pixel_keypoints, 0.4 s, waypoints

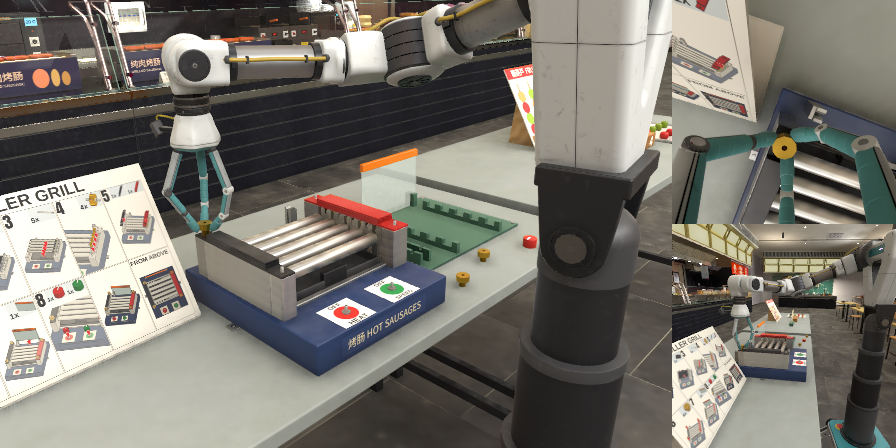R -238 1 1065, 1 93 37, 82 -22 53, 18, tips 0 -15 198, 15 6 199, -12 11 199. Base. Camera 1326, -2 -93 -37

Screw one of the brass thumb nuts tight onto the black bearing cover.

R362403500363501504374497495t500507498i489498497m509493497
